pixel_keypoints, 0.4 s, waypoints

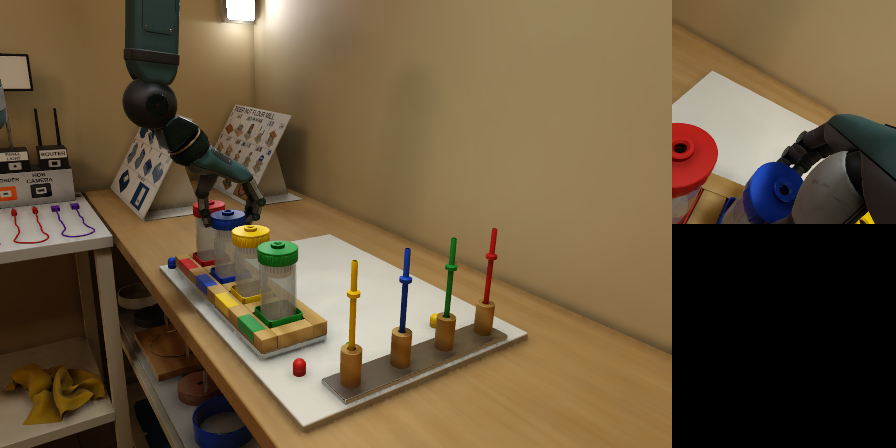R -189 -12 910, -8 88 46, 94 -9 34, 52, tips 13 12 124, 22 79 125, 4 80 125. Base. Camera 418, 2 -95 -30

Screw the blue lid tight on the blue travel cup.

R373426445376489516407492481t505520497i499489499m501493499 B500500500
